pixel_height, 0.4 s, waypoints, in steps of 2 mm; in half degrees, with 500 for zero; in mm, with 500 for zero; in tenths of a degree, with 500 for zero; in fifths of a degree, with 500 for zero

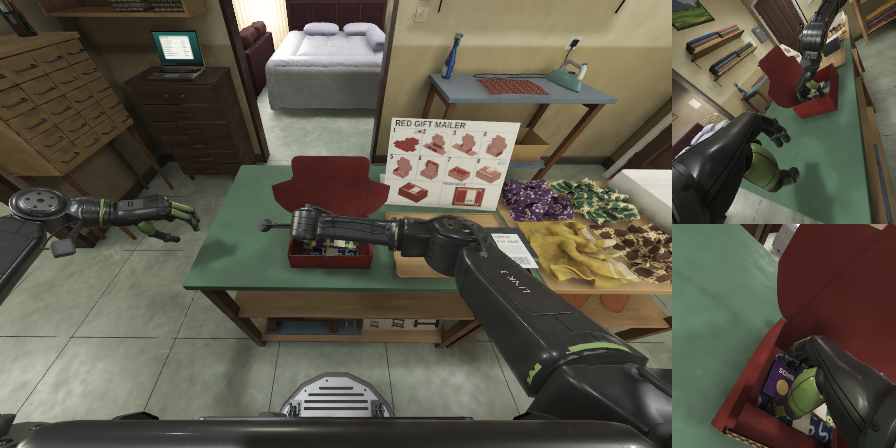R -77 566 426, 0 100 0, 2 0 100, 51, tips 15 12 124, 21 77 125, 4 78 125, -12 78 122, -28 90 109. L -382 441 357, 28 95 17, -81 32 -49, 40, tips 15 -19 125, 24 -74 125, 6 -74 125, -10 -40 66, -21 -39 60. Base. Head 0 49. Camera 1402, 0 75 66, 100 0 0

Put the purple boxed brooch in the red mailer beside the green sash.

R310239418500500500512t500492500i500509501m500509500r500509500l500506497 L209219484497472503501t500500500i500500500m500500500r500500500l500499500 B500500500
